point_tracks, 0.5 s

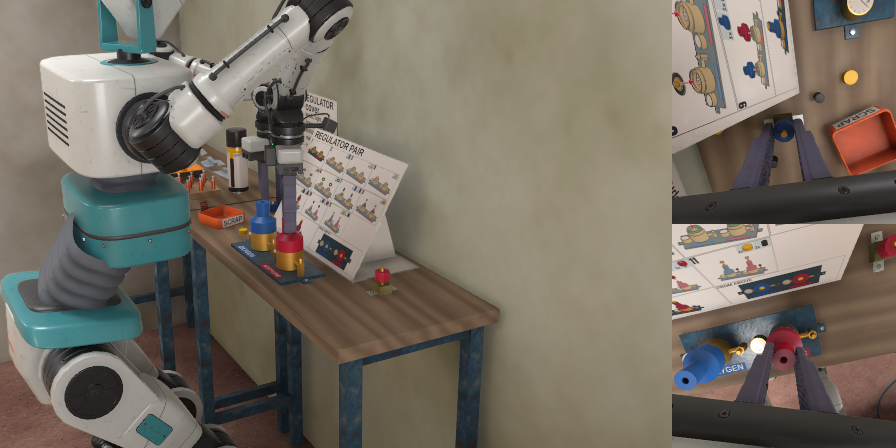R -93 -1 1659, 0 95 32, 13 32 -94, 28. L -150 -48 1984, 1 95 32, -88 16 -45, 27. Base. Camera 629, 0 -95 -32
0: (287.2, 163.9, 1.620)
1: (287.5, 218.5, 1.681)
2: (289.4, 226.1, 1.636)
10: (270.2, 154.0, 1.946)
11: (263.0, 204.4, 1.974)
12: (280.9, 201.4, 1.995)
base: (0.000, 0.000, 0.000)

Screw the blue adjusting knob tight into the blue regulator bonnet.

0: (287.2, 164.0, 1.619)
1: (292.0, 219.6, 1.675)
2: (285.0, 225.4, 1.640)
10: (270.2, 154.0, 1.946)
11: (264.2, 204.2, 1.975)
12: (279.8, 201.6, 1.994)
